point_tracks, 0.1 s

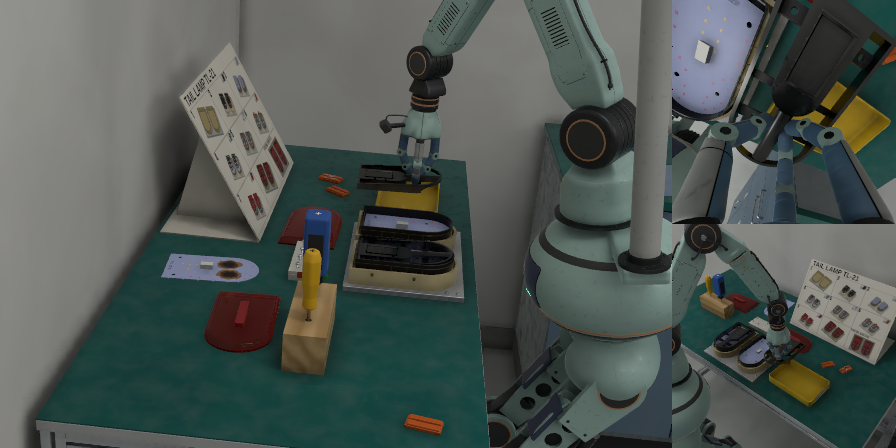R 175 -112 2144, -8 91 42, 10 -41 91, 11, tips 0 -23 149, 7 5 146, -6 6 146. Base. Camera 871, 6 -91 -40
0: (421.3, 120.2, 2.094)
1: (414.7, 174.5, 2.130)
2: (415.0, 169.5, 2.158)
3: (0.000, -0.023, 0.149)
4: (0.007, 0.005, 0.146)
5: (-0.006, 0.006, 0.146)
base: (0.000, 0.000, 0.000)

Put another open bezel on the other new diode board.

0: (426.0, 126.1, 2.045)
1: (419.1, 180.9, 2.085)
2: (419.3, 177.6, 2.103)
3: (0.000, -0.005, 0.141)
4: (0.002, -0.006, 0.140)
5: (-0.001, -0.006, 0.141)
